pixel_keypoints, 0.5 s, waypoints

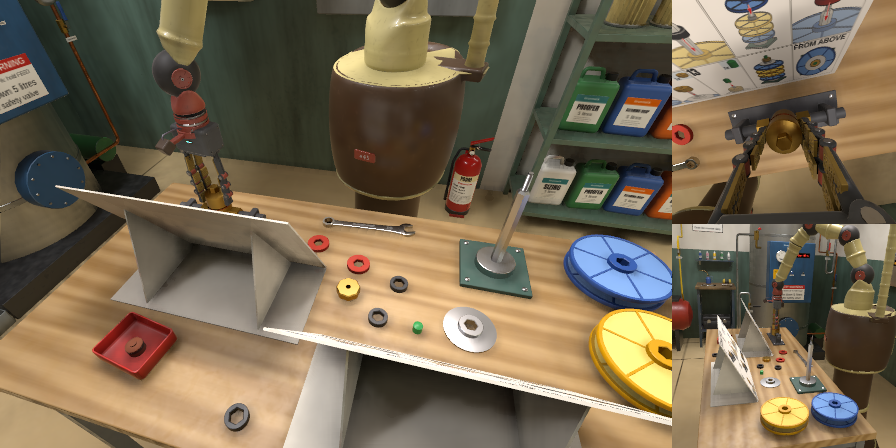R -287 -72 813, 3 75 66, -91 -25 33, 52. Camera 580, -3 -75 -66

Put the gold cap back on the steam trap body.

R367388500394460498368449503
